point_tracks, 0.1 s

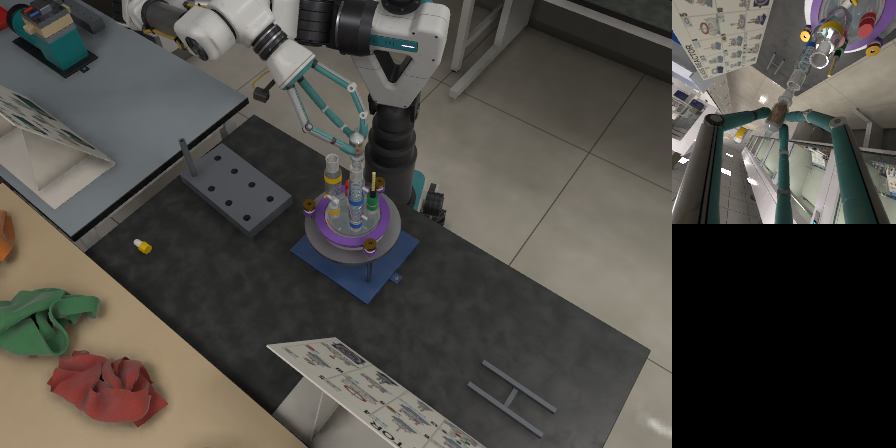R 39 -155 952, 69 69 23, 53 -69 48, 21, tips 0 -30 202, 11 3 199, -8 4 199. Base. Camera 1130, -2 -57 -82
0: (309.8, 85.5, 0.924)
1: (350.6, 143.1, 0.942)
2: (362.5, 128.9, 0.962)
3: (0.000, -0.030, 0.202)
4: (0.011, 0.003, 0.199)
5: (-0.008, 0.004, 0.199)
base: (0.000, 0.000, 0.000)

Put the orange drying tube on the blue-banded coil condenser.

0: (310.7, 85.0, 0.924)
1: (353.1, 140.4, 0.947)
2: (360.7, 131.4, 0.960)
3: (0.000, -0.017, 0.199)
4: (0.009, -0.004, 0.196)
5: (-0.005, -0.005, 0.196)
